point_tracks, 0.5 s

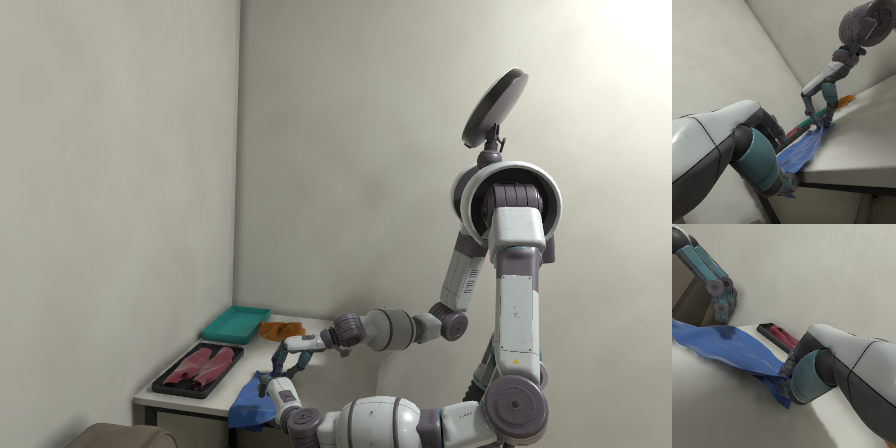R -169 472 1421, -49 86 10, -87 -48 -13, 0, tips 20 49 152, 27 65 155, 6 64 154. L -174 494 1234, -42 56 71, 32 83 -47, 56, tips 22 -20 153, 30 -96 155, 6 -97 154. Base. Camera 704, 6 -99 -14
0: (299.6, 342.3, 1.409)
1: (283.7, 375.9, 1.422)
2: (278.1, 373.1, 1.419)
3: (0.020, 0.049, 0.152)
4: (0.027, 0.065, 0.155)
5: (0.006, 0.064, 0.154)
10: (285.9, 391.9, 1.149)
11: (274.3, 419.6, 1.217)
12: (267.1, 391.3, 1.252)
13: (0.022, -0.020, 0.153)
14: (0.030, -0.096, 0.155)
15: (0.006, -0.097, 0.154)
base: (0.000, 0.000, 0.000)

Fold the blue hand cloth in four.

0: (299.5, 342.6, 1.409)
1: (283.6, 376.2, 1.422)
2: (277.9, 373.4, 1.419)
3: (0.024, 0.070, 0.144)
4: (0.029, 0.049, 0.148)
5: (0.006, 0.057, 0.151)
10: (285.4, 381.0, 1.160)
11: (274.5, 412.3, 1.219)
12: (266.9, 388.5, 1.255)
13: (0.022, -0.023, 0.153)
14: (0.029, -0.094, 0.154)
15: (0.007, -0.095, 0.154)
